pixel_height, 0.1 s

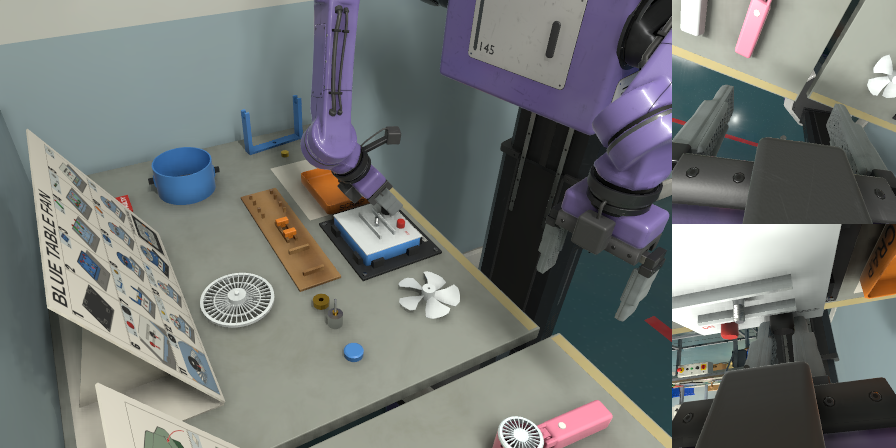R 103 609 855, 55 79 27, -45 1 89, 20. L 302 461 481, 0 100 0, -64 0 77, 94. Base. Camera 668, 0 61 79, 100 0 0

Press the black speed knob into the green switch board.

R389202056500500500480 L584282207 B500500500
